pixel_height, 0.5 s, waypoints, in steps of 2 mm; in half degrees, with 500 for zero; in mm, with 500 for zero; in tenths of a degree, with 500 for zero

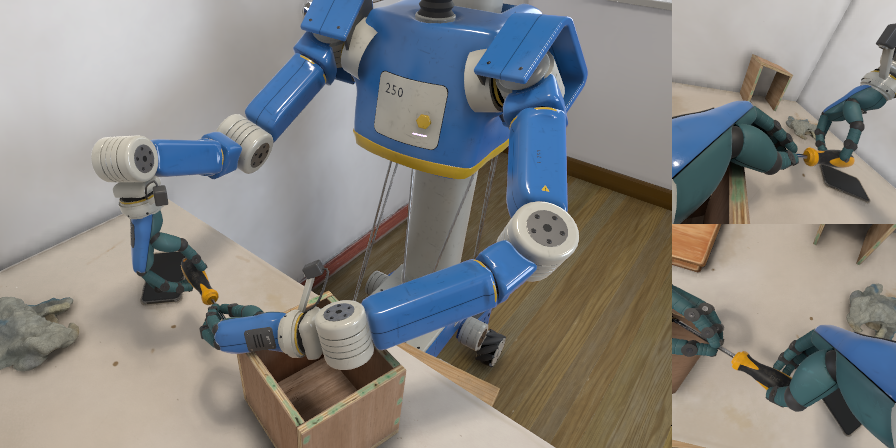R -244 583 642, 67 73 14, -63 66 -42, 25, tips 14 25 124, 23 63 125, 6 66 124. L -178 584 559, -52 38 76, 83 2 56, 0, tips 16 -39 125, 23 -52 124, 7 -54 125. Base. Camera 1443, 0 59 81, 100 0 0

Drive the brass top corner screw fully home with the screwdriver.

R191276430449499574523t501491500i500515500m500513500 L221314426504499501500t499492498i500500500m500502499 B500500500
